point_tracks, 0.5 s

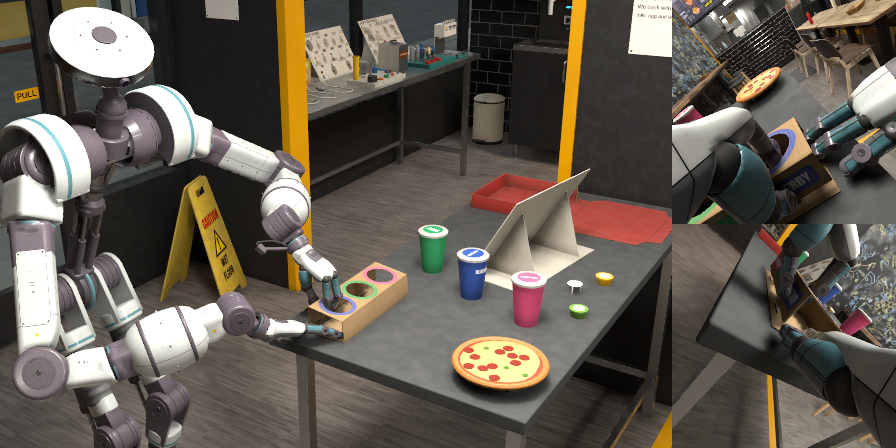R -96 359 2068, 28 90 34, 79 -41 45, 36, tips 72 128 92, 37 178 119, 6 190 124. L -34 224 2174, 13 95 30, -81 -7 59, 0, tips 22 -43 151, 30 -62 151, 5 -60 152. Base. Camera 1878, -2 -93 -37
0: (282.8, 324.4, 2.028)
1: (287.9, 370.8, 2.055)
2: (305.9, 359.9, 2.081)
3: (0.072, 0.128, 0.092)
4: (0.037, 0.178, 0.119)
5: (0.006, 0.190, 0.124)
10: (315.9, 265.2, 2.139)
11: (319.2, 306.8, 2.180)
12: (325.2, 307.8, 2.168)
13: (0.022, -0.043, 0.151)
14: (0.030, -0.062, 0.151)
15: (0.005, -0.060, 0.152)
base: (0.000, 0.000, 0.000)

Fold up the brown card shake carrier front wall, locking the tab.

0: (285.5, 328.5, 2.035)
1: (289.7, 374.4, 2.060)
2: (303.2, 367.6, 2.079)
3: (0.073, 0.128, 0.092)
4: (0.038, 0.159, 0.137)
5: (0.006, 0.189, 0.127)
10: (315.2, 269.2, 2.145)
11: (319.6, 310.8, 2.185)
12: (325.6, 311.6, 2.173)
13: (0.021, -0.067, 0.141)
14: (0.029, -0.052, 0.147)
15: (0.007, -0.045, 0.142)
